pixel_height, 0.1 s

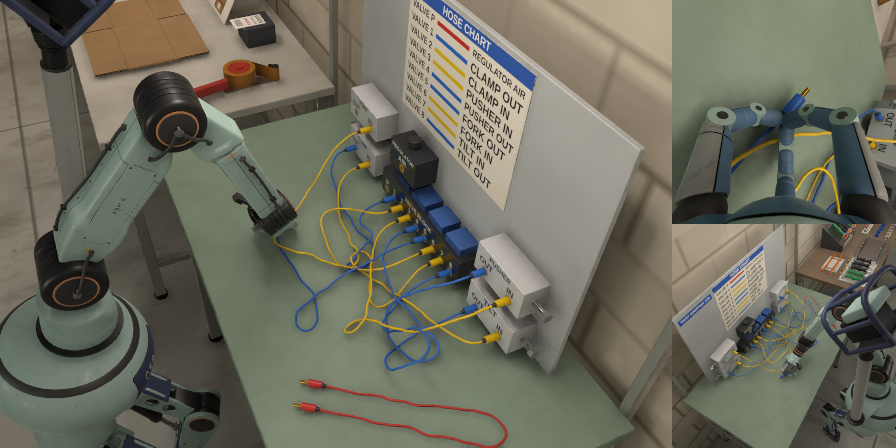R -154 1082 1142, -9 71 70, 82 -35 46, 2, tips 0 -11 133, 7 3 130, -6 7 133. Base. Camera 1105, 0 70 72, 100 0 0

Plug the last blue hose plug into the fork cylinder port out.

R274211035504500498498t500504497i499501499m504495496 B500500500
